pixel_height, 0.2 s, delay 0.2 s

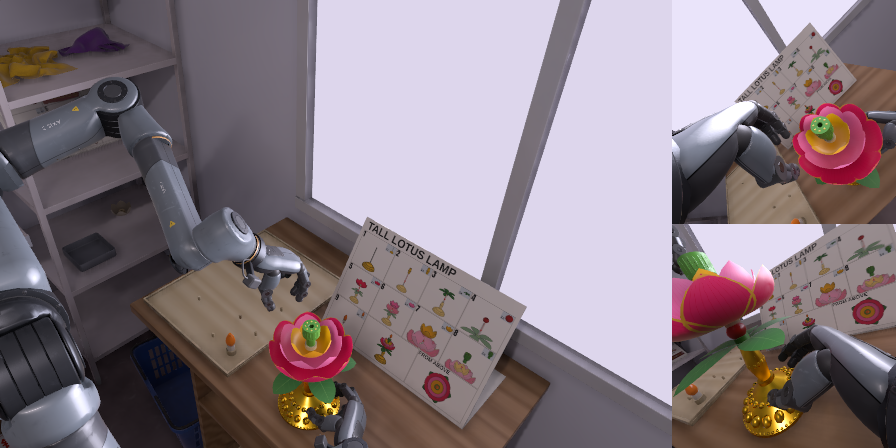R 22 976 680, -61 43 67, 68 -17 72, 46, tips 17 16 123, 26 78 125, 6 79 124, -13 40 66. L -64 757 759, 0 100 0, -82 1 -58, 42, tips 17 -18 123, 26 -76 125, 6 -76 124, -13 -40 67. Base. Camera 1034, 3 60 80, 100 -5 0

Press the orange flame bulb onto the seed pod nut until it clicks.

R358410093491500493468t500517500i499484500m500484500r500500500 L252294235500515501499t500500500i500500500m500500500r500500500 B500500500
